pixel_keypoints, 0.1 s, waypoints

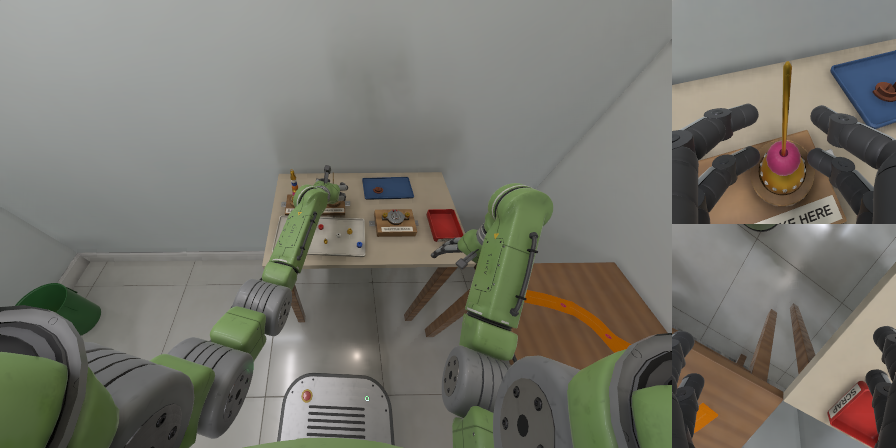R 329 122 652, 0 60 80, -60 -64 48, 126, tips 18 -74 147, 18 74 147, -18 74 147, -18 -74 147. L -8 -135 927, 25 -28 93, 95 25 -18, 37, tips 18 27 146, 18 -27 146, -18 -27 146, -18 27 146. Base. Camera 1531, 0 -59 -80

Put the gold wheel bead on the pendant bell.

R645532500 L486459484501452487490448485t500497500i500503500m500504500r500496500 B500500500
